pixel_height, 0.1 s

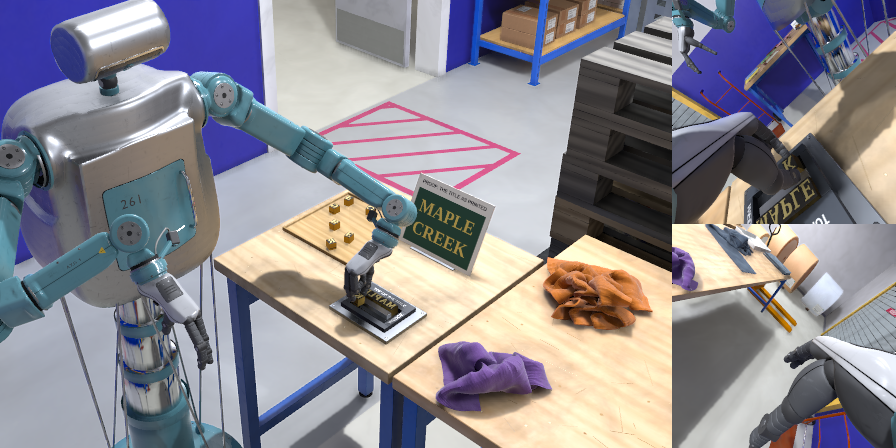R -277 995 1145, 0 100 0, 71 0 -71, 96, tips 15 -12 123, 21 106 124, 4 106 125. L 41 1227 1586, -6 100 -6, 71 8 70, 9, tips 15 -30 124, 15 -63 125, 7 -45 63. Base. Camera 1274, -1 54 84, 100 1 0

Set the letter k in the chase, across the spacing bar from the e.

R185343279 L356294043506500494491t500490497i501510497m500500500
